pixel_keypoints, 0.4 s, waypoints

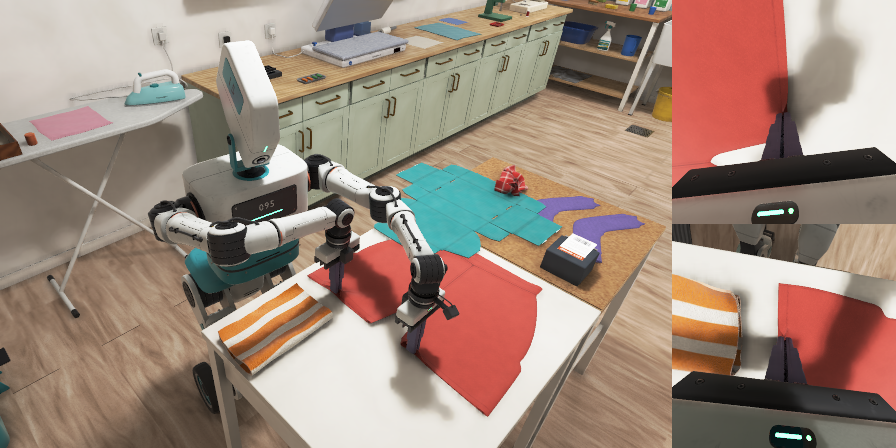R 0 181 1344, -3 80 59, 71 -40 58, 2. L 195 308 1179, -3 81 59, -71 40 -58, 2. Base. Camera 1099, 3 -81 -59

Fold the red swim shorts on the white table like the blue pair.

R500533489495586487503578491 L579624492569679490576670494 B500500500
